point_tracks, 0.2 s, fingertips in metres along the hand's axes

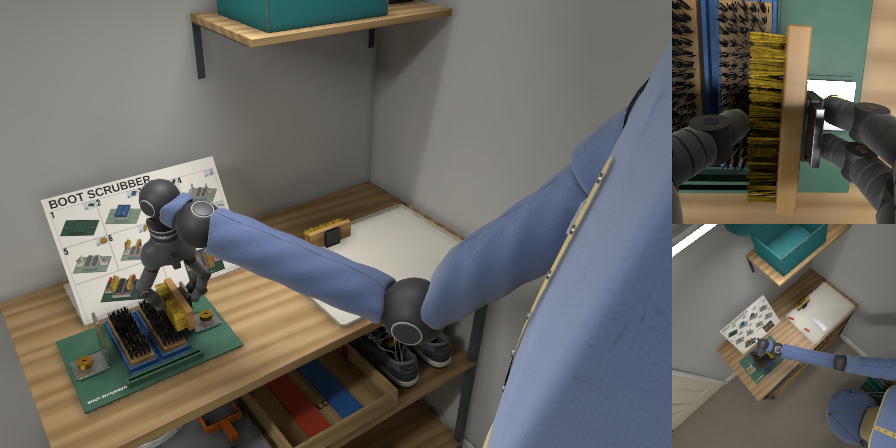R -349 157 1273, -6 78 63, 83 -31 46, 51, tips 0 -37 176, 15 36 178, -15 36 178. Base. Camera 901, 1 -86 -52
0: (168.2, 254.1, 1.197)
1: (159.0, 301.1, 1.256)
2: (190.2, 289.3, 1.289)
3 thumb: (0.000, -0.037, 0.176)
4 index: (0.015, 0.036, 0.178)
5 middle: (-0.015, 0.036, 0.178)
base: (0.000, 0.000, 0.000)

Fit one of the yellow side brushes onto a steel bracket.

0: (168.3, 254.0, 1.197)
1: (157.8, 301.4, 1.255)
2: (191.6, 288.6, 1.290)
3 thumb: (0.000, -0.040, 0.176)
4 index: (0.015, 0.040, 0.178)
5 middle: (-0.015, 0.040, 0.178)
